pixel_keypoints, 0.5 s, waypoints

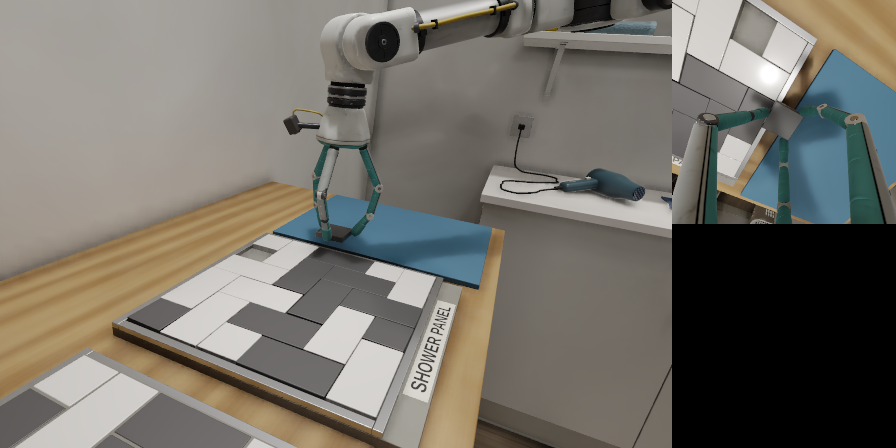R -1 8 689, -8 93 35, 40 -29 87, 52, tips 0 -32 199, 29 16 199, -29 16 199. Base. Camera 303, 8 -93 -36

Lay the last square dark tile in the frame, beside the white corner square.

R426409417415527430435510417t500505499i490495498m510496498
